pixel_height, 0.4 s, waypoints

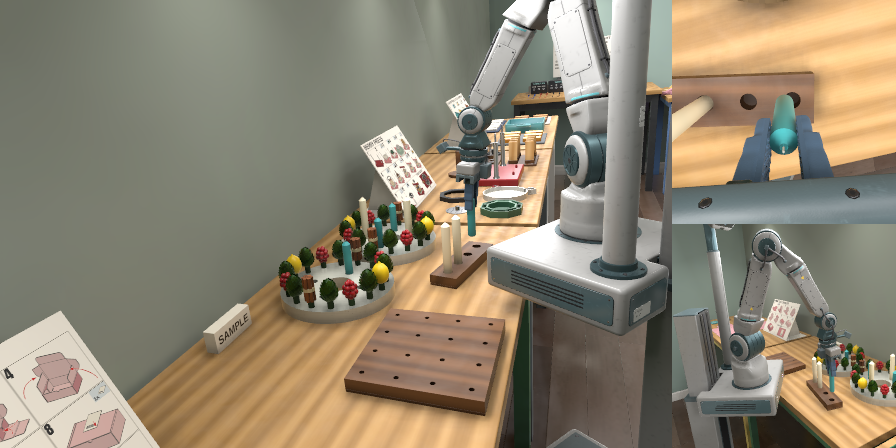R 309 408 1287, -7 100 5, 56 0 83, 19. Base. Camera 559, -4 31 95, 99 12 0

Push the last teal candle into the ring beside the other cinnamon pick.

R425203185500492500481 B500500500
